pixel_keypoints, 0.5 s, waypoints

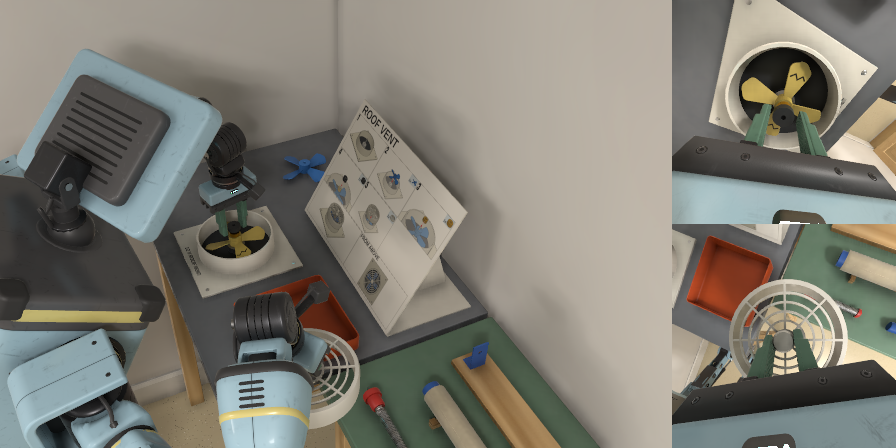R -49 218 1182, 22 43 88, 87 32 -37, 27. L -221 2 1605, 0 76 65, -79 40 -46, 37. Base. Camera 1118, -1 -76 -65

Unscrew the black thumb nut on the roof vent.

R447670500459697498478711501 L391434500385501506409498493 B500500500
